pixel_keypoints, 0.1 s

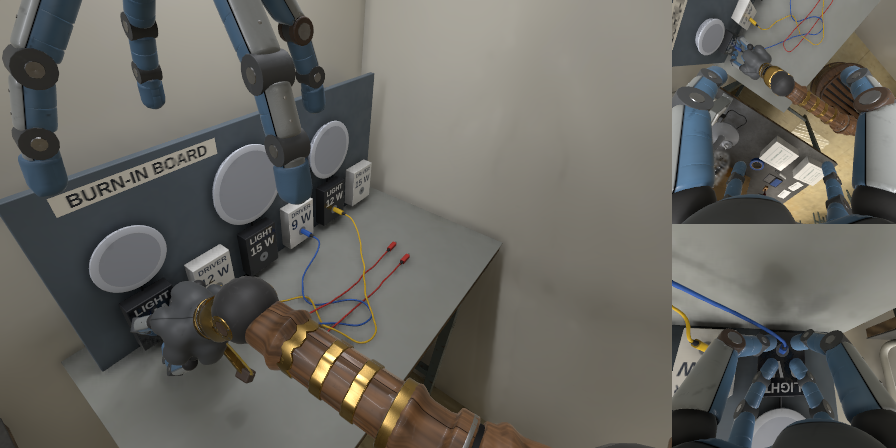R -293 188 653, -65 29 71, -76 -22 -61, 34, tips 0 -28 179, 27 -1 179, 0 26 179, -26 0 179. L -102 -78 290, -2 80 60, 73 -40 55, 195, tips 0 110 179, 110 0 179, 0 -110 179, -110 0 179. Camera 616, 2 -80 -60

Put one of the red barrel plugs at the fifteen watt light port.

R362639478352652481320650480t500501500i500500500m500501500r499500500 L332103500474309500214417500
